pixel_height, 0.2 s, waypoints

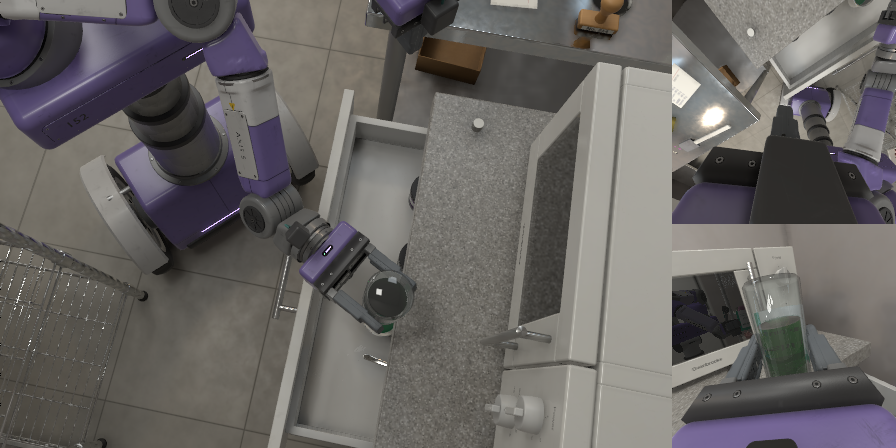R 71 806 105, 75 -17 -64, -65 3 -76, 60. L 91 669 417, 0 100 0, -83 0 -56, 0. Camera 1040, 0 97 26, 100 0 0

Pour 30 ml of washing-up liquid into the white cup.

R389303235501500500490 L408037371500500500500
